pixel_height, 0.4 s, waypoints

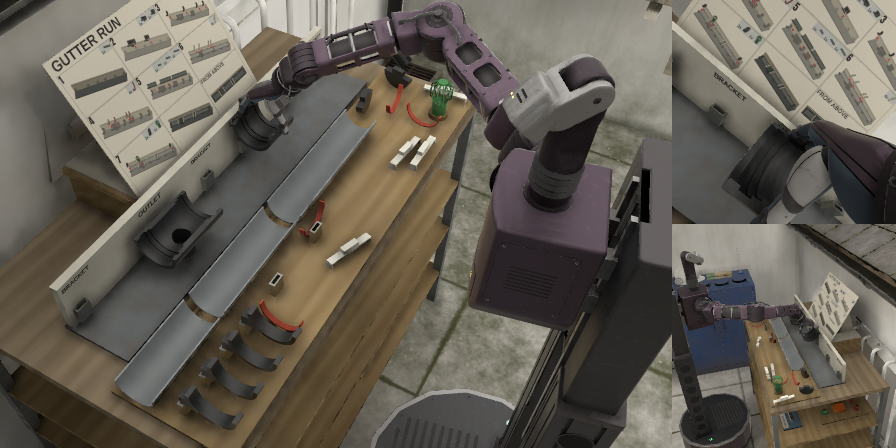R -138 995 1148, -3 100 -5, -88 0 48, 81, tips 13 -16 101, 18 95 101, 3 92 104, -11 93 101, -23 86 86. Base. Camera 1116, 1 75 66, 100 -2 0

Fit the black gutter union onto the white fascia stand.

R264128106500500499500t497511502i500486505m500495501r500495501l500500500 B500500500
